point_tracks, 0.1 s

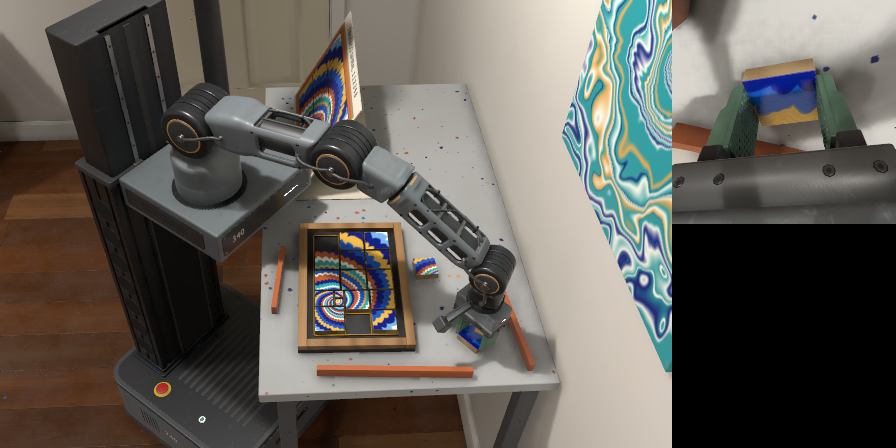R 279 216 1420, -2 70 71, -66 -54 52, 50. Base. Camera 2007, 1 -70 -71
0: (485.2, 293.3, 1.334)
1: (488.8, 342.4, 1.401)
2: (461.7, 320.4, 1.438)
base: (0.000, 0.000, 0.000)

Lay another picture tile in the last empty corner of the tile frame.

0: (485.4, 284.4, 1.319)
1: (488.0, 333.5, 1.388)
2: (462.7, 313.5, 1.421)
